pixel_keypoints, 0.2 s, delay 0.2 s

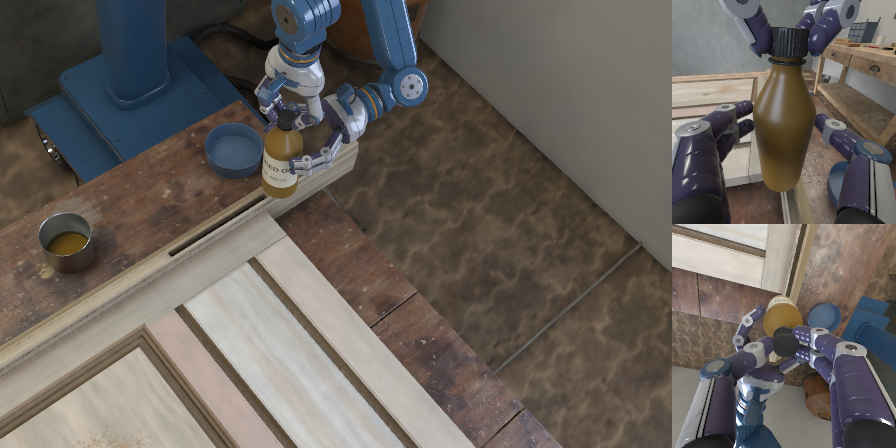R -77 -171 1273, -16 50 85, -83 -53 16, 18, tips 0 -18 144, 12 17 146, -12 18 146. L -84 -131 1343, -86 47 -22, -51 -75 42, 66, tips 0 42 145, 12 -41 147, -12 -41 147. Camera 1315, 15 -50 -85

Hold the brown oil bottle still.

R460264500457344501445333499t500533481i500472486m500470485 L510336500440363496459403503t500494500i500507500m500507500
